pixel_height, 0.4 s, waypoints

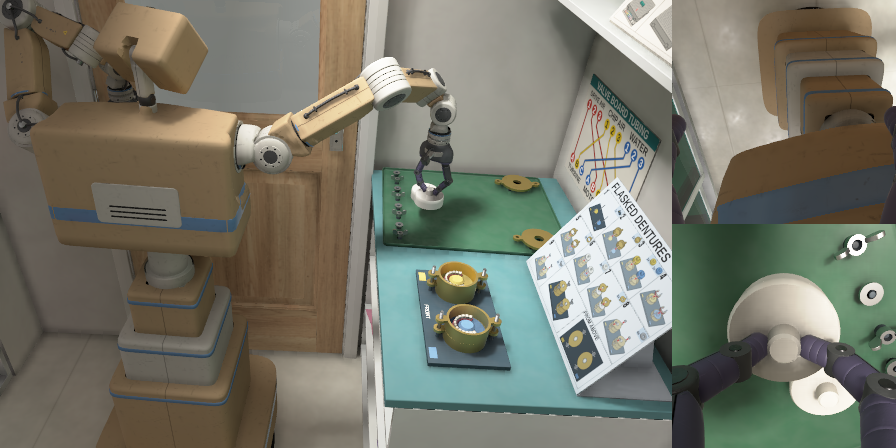R 295 803 1337, 0 100 0, -83 0 56, 17, tips 0 -17 145, 0 16 146. L -518 724 1352, 0 100 0, 100 0 -7, 126, tips 0 75 146, 0 -74 147. Base. Camera 895, 2 57 82, 100 -4 0

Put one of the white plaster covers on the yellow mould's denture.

R443207123499500500485t500512495i500482493 L130149172 B500500500
